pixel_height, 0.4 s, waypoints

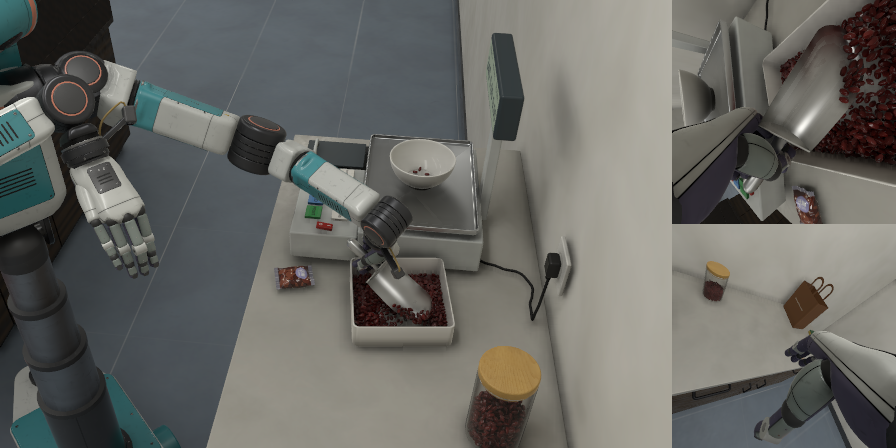R -294 699 783, 0 100 0, 63 0 -78, 93, tips 15 -10 122, 21 103 119, 4 105 123, -13 105 119, -28 101 98. L 66 1003 1055, -58 80 15, -64 -34 -68, 0, tips 15 -50 120, 24 -51 120, 5 -38 117, -8 -29 63, -17 -31 56. Camera 1089, 1 64 77, 100 -1 0

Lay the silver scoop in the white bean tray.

R132242389 L368280060503502491500t506481490i494521488m499506496r500500500l501500501
